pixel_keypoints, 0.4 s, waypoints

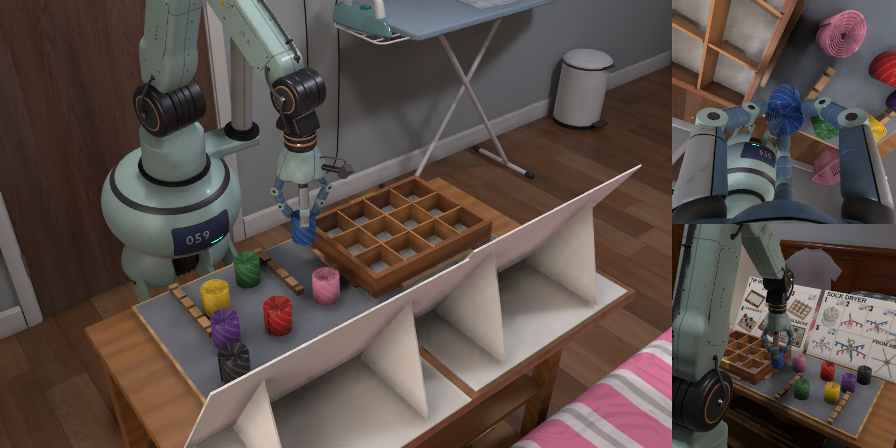R -64 -19 1330, 1 83 56, -80 34 -49, 43, tips 0 -29 146, 25 15 146, -26 15 146. Base. Camera 869, -1 -83 -56

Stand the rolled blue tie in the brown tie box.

R538370536546444532527456538t500508498i491496496m511494496 B500500500
